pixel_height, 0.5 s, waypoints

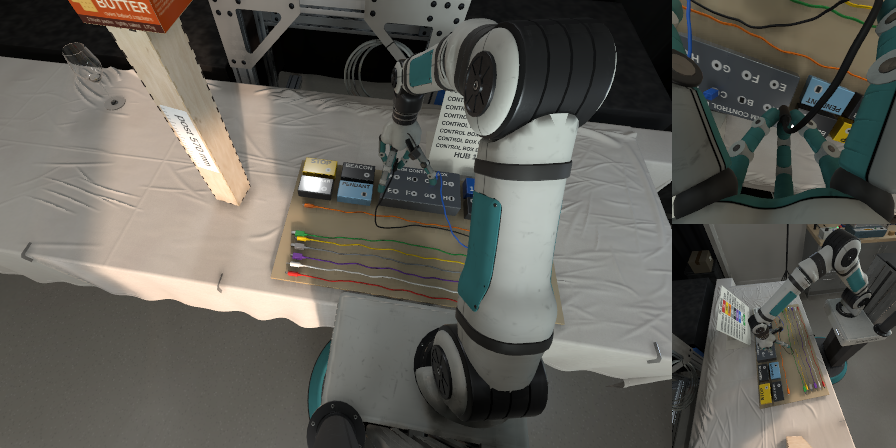R 169 680 549, 2 99 -15, -71 12 69, 83, tips 0 -118 127, 110 -36 130, 8 11 149, -10 13 146, -10 -6 148. Base. Camera 870, 0 88 47, 100 0 0

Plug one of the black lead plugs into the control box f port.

R417181121492537500485t500500500i502499498m490489492r500500500l511508493 B500500500
